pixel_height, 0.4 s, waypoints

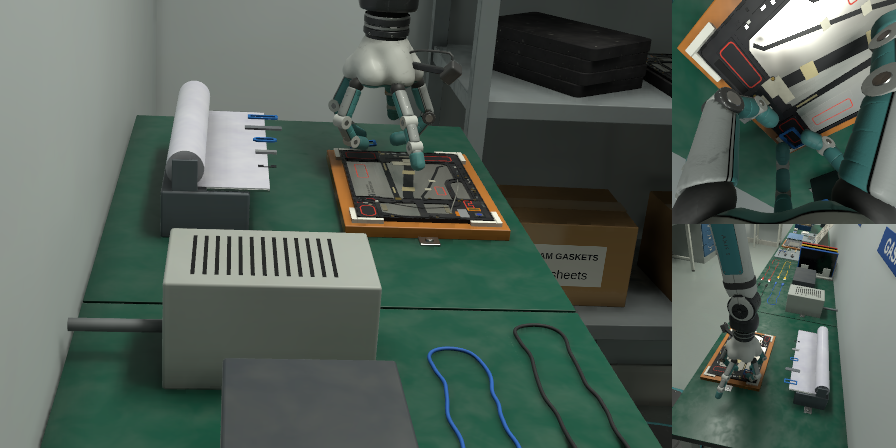R 84 453 1437, 0 100 0, -100 0 -9, 37, tips 0 -23 130, 112 -36 129, 18 22 132, -17 21 132, -111 -36 130. Base. Camera 488, 2 37 93, 100 -6 0

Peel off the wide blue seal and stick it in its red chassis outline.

R375148030500500500498t500499500i500500500m498499499r502500500l500500500 B500500500
